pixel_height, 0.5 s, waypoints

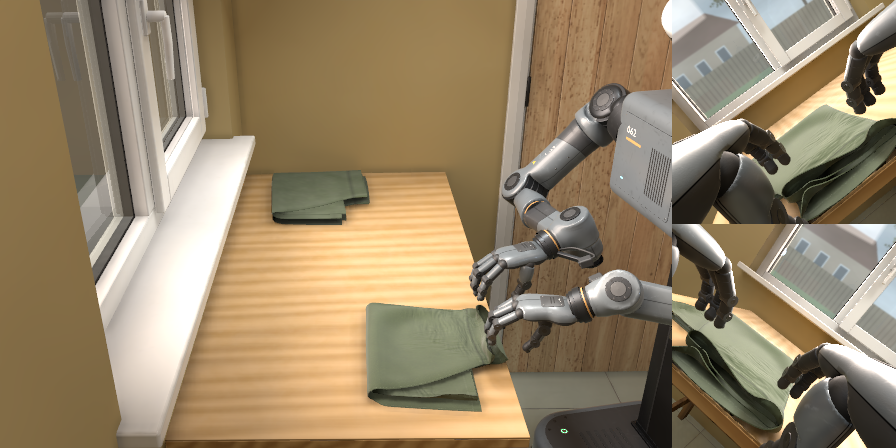R 320 828 1293, -39 91 -12, -90 -41 -15, 60, tips 17 8 124, 27 85 125, 6 86 125, -16 85 121. L 317 821 1140, -41 90 12, 90 42 -11, 60, tips 17 -8 124, 27 -85 125, 6 -86 124, -16 -85 121. Base. Camera 880, -1 45 89, 100 2 0

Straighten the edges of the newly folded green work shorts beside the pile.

R484267121503504476499t500500500i500500500m500500500r500500500 L500313127498498475501t500500500i500499500m500500500r500500500
